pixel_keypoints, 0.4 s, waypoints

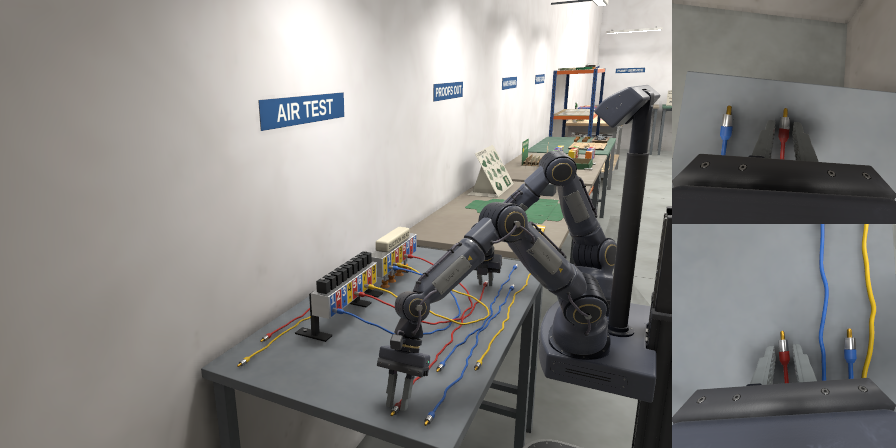R 538 206 1864, 22 76 61, 90 8 -42, 24. L 141 412 1193, -17 98 -11, -87 -10 49, 24. Base. Camera 746, -4 -96 -27

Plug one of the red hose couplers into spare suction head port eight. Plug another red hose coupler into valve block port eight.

R646550501644586498651587504 L568691502556767497564771507 B500500500
